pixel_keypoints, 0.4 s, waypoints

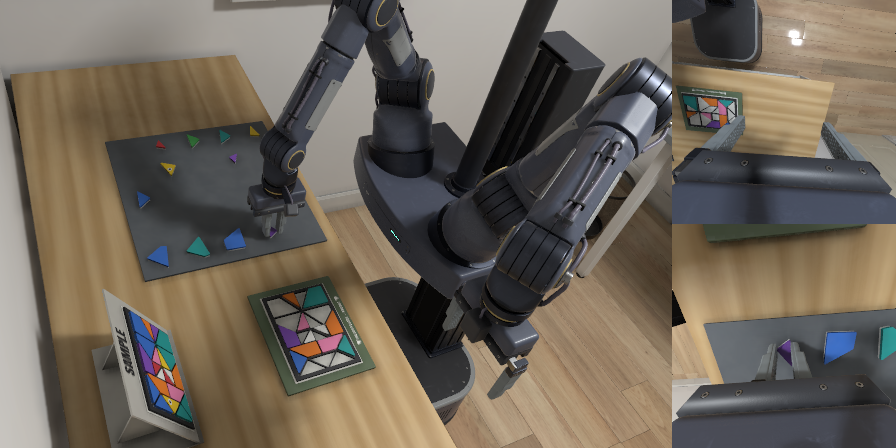R -137 9 1315, -16 68 72, -90 20 -39, 19. L 200 192 884, -16 68 71, 42 70 -57, 110. Base. Camera 1000, 16 -68 -71

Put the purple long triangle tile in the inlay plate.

R447448475447503478437514476 L664623500 B500500500
